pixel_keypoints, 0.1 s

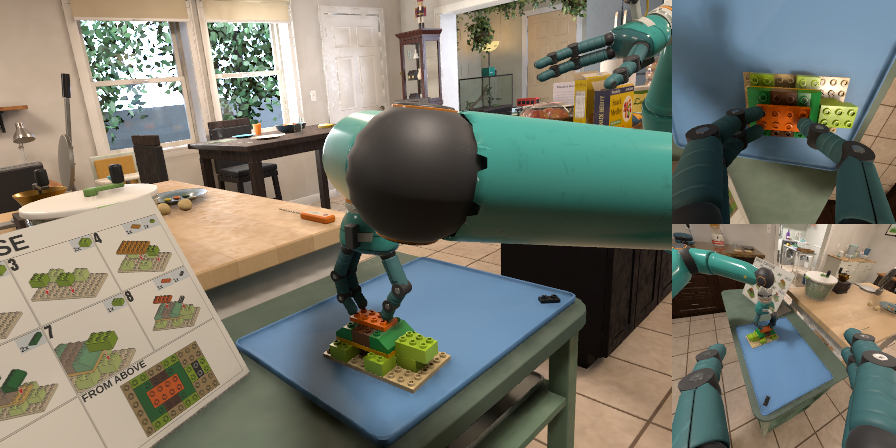R 372 -231 726, -87 49 -4, -27 -41 87, 126, tips 0 -75 146, 12 74 147, -12 74 147. L 54 119 673, 8 95 29, 74 14 -66, 37, tips 0 24 145, 12 -31 147, -12 -31 146. Base. Camera 1182, -10 -96 -27

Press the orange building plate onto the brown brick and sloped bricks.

R803221500 L530499498548623506525612492t500468485i500527491m500527491 B500500500
